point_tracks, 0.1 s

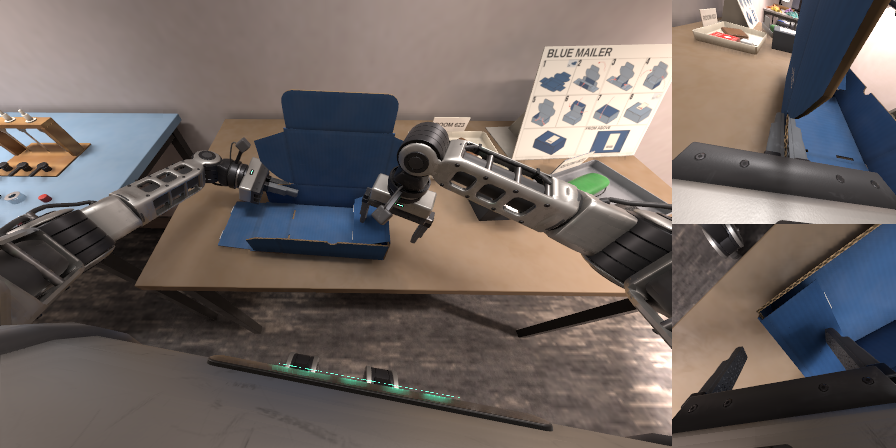R 119 6 504, -5 55 83, -91 -38 20, 110. L -111 -87 585, 94 24 23, -7 81 -58, 3. Base. Head 9 55. Camera 1285, 0 -58 -82
0: (403.7, 189.5, 0.405)
1: (415.9, 236.8, 0.491)
2: (360.9, 215.0, 0.517)
10: (245.0, 176.6, 0.558)
11: (291.7, 193.0, 0.578)
12: (293.3, 186.7, 0.591)
base: (0.000, 0.000, 0.000)
head: (0.156, 0.957)

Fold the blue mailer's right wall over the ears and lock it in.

0: (401.3, 187.0, 0.419)
1: (415.9, 230.1, 0.509)
2: (360.0, 216.6, 0.527)
10: (245.1, 176.6, 0.558)
11: (292.0, 192.6, 0.579)
12: (293.3, 187.0, 0.591)
head: (0.156, 0.956)
